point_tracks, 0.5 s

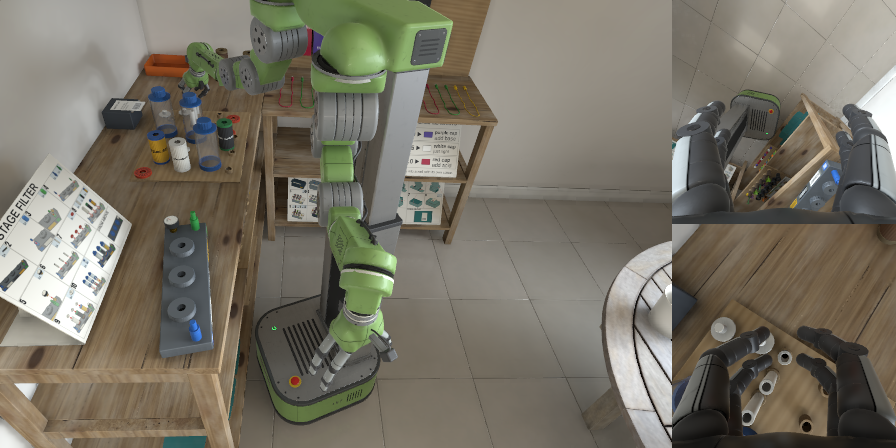R -594 -543 1778, -40 30 87, 78 -38 49, 30, tips 19 -23 147, 18 23 146, -18 22 146, -18 -23 146. L 29 256 819, -8 73 68, -81 35 -47, 126, tips 18 74 147, 18 -74 147, -18 -74 147, -18 74 147. Base. Camera 965, 8 -73 -68
0: (195.3, 74.8, 1.674)
1: (186.4, 93.6, 1.766)
2: (197.7, 90.9, 1.790)
3: (0.019, -0.023, 0.147)
4: (0.018, 0.023, 0.146)
5: (-0.018, 0.022, 0.146)
6: (-0.018, -0.023, 0.146)
10: (357.3, 321.0, 0.737)
11: (318.6, 376.5, 0.785)
12: (379.4, 338.6, 0.853)
13: (0.018, 0.074, 0.147)
14: (0.018, -0.074, 0.147)
15: (-0.018, -0.074, 0.147)
16: (-0.018, 0.074, 0.147)
base: (0.000, 0.000, 0.000)

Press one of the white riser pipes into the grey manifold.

0: (196.1, 80.0, 1.688)
1: (188.4, 98.0, 1.783)
2: (197.2, 95.8, 1.802)
3: (0.019, -0.019, 0.146)
4: (0.018, 0.018, 0.145)
5: (-0.018, 0.018, 0.145)
6: (-0.018, -0.018, 0.145)
10: (357.2, 320.8, 0.738)
11: (318.5, 376.3, 0.785)
12: (379.3, 338.4, 0.853)
